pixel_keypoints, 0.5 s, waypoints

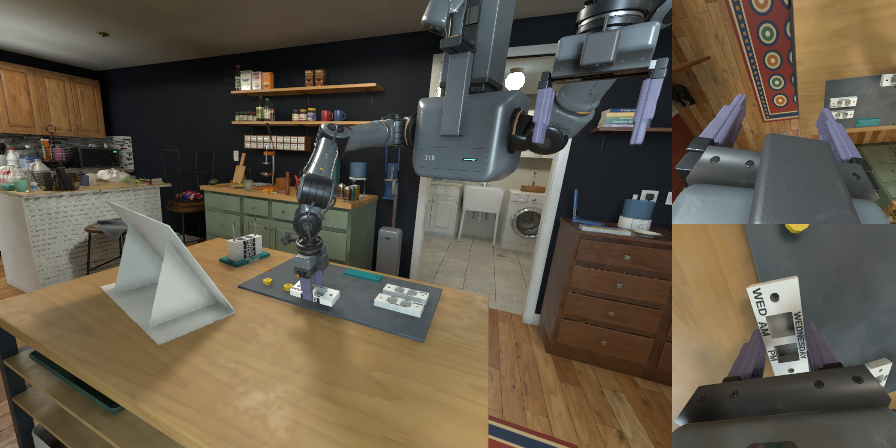R -63 182 850, 4 92 40, 45 -38 81, 50. L 337 -121 415, -5 97 23, -73 -19 66, 94. Base. Camera 432, 5 -97 -23

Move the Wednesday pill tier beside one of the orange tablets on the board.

R482517693476573677488565657 L767220501697366501803366501 B500500500
